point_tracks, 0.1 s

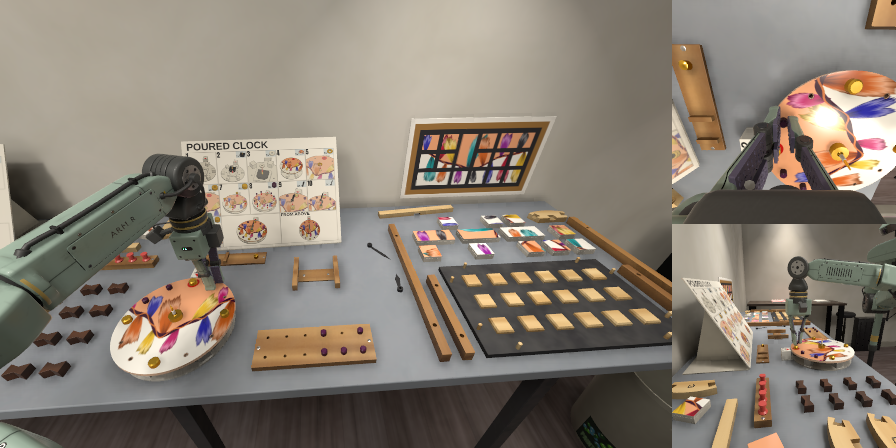R -273 123 604, 0 83 55, 7 55 -83, 9. Base. Camera 1363, 0 -83 -55
0: (194.4, 234.5, 0.538)
1: (211.8, 274.5, 0.616)
2: (207.7, 283.9, 0.592)
base: (0.000, 0.000, 0.000)

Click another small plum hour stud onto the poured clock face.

0: (194.9, 234.6, 0.539)
1: (211.4, 275.8, 0.613)
2: (208.6, 282.4, 0.597)
